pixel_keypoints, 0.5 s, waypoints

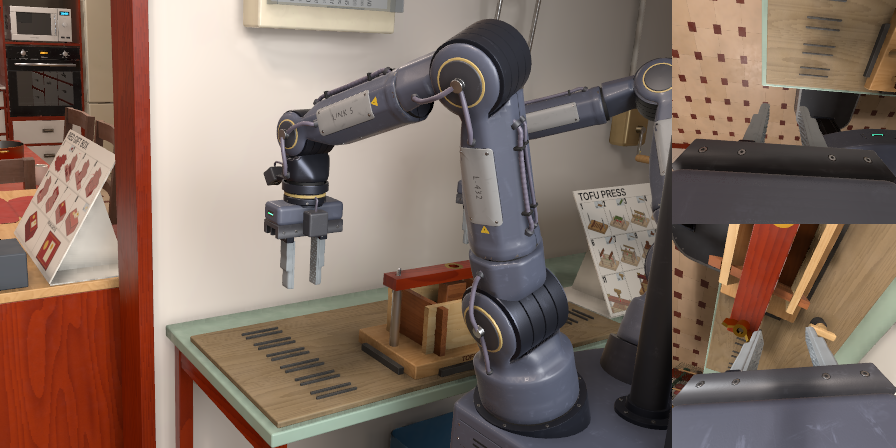R 299 33 1506, -4 97 25, -87 -15 47, 55. L -52 82 1129, -5 97 26, 85 -10 52, 37. Base. Camera 1402, 5 -97 -25

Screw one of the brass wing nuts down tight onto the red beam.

R667446468681535481641533457 L468465500481575500449582500 B500500500
